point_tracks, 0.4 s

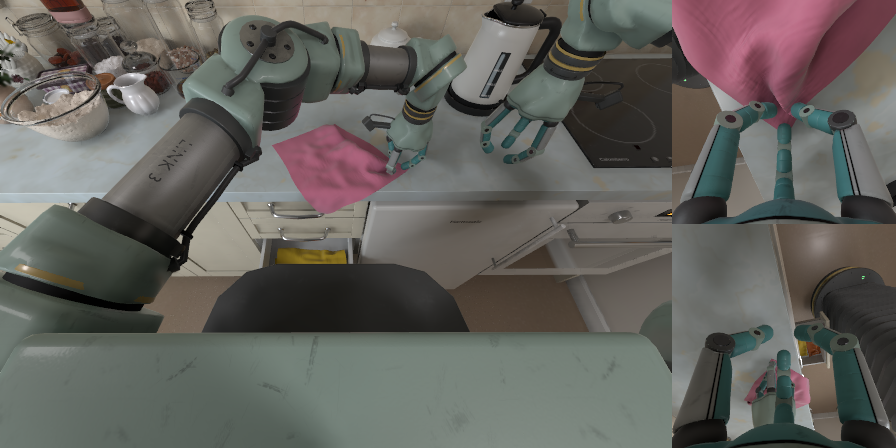R 326 -147 482, 0 49 87, -68 64 -36, 29, tips 0 -23 147, 19 11 146, -20 11 146. L 152 -149 615, -3 43 90, -40 -83 38, 20, tips 0 18 147, 15 -9 147, -16 -9 147. Base. Head 0 60. Camera 1386, 0 -50 -87
0: (548.0, 87.7, 0.378)
1: (507.4, 140.9, 0.491)
2: (496.5, 154.2, 0.473)
3: (0.000, -0.023, 0.147)
4: (0.019, 0.011, 0.146)
5: (-0.020, 0.011, 0.146)
10: (411.1, 125.3, 0.507)
11: (392.2, 157.2, 0.623)
12: (400.1, 169.2, 0.608)
13: (0.000, 0.018, 0.147)
14: (0.015, -0.009, 0.147)
15: (-0.016, -0.009, 0.147)
base: (0.000, 0.000, 0.000)
head: (-0.002, 1.046)

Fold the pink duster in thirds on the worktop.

0: (548.3, 87.9, 0.378)
1: (507.7, 140.9, 0.491)
2: (496.7, 154.4, 0.473)
4: (0.020, 0.011, 0.147)
5: (-0.020, 0.011, 0.147)
10: (411.6, 125.6, 0.507)
11: (391.5, 156.0, 0.625)
12: (401.5, 171.1, 0.606)
13: (0.000, 0.023, 0.147)
14: (0.020, -0.012, 0.147)
15: (-0.025, -0.014, 0.149)
